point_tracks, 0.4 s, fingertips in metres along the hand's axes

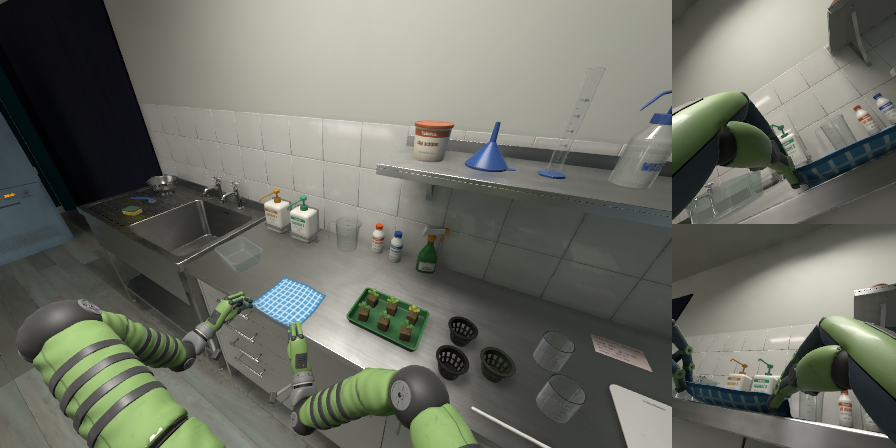R -150 345 852, -32 -28 91, 16 -96 -24, 0, tips 16 27 146, 15 43 145, 6 34 81. L -317 289 937, 47 -3 88, -21 97 14, 0, tips 16 -27 146, 15 -44 145, 6 -35 80. Camera 746, 0 -87 -49
0: (296.6, 353.5, 0.744)
1: (289.7, 329.3, 0.855)
2: (290.4, 324.1, 0.850)
3 thumb: (0.016, 0.027, 0.146)
4 index: (0.015, 0.043, 0.145)
5 middle: (0.006, 0.034, 0.081)
10: (219.9, 313.0, 0.832)
11: (248.0, 304.5, 0.939)
12: (248.8, 299.5, 0.936)
13 thumb: (0.016, -0.027, 0.146)
14 index: (0.015, -0.044, 0.145)
15 middle: (0.006, -0.035, 0.080)

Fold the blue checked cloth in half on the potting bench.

0: (300.7, 332.0, 0.738)
1: (292.3, 317.6, 0.851)
2: (294.1, 311.7, 0.851)
3 thumb: (0.017, 0.055, 0.143)
4 index: (0.020, 0.017, 0.130)
5 middle: (0.007, 0.034, 0.076)
10: (227.0, 289.3, 0.832)
11: (250.4, 294.5, 0.935)
12: (252.8, 289.1, 0.938)
13 thumb: (0.017, -0.055, 0.143)
14 index: (0.021, -0.018, 0.130)
15 middle: (0.007, -0.035, 0.075)
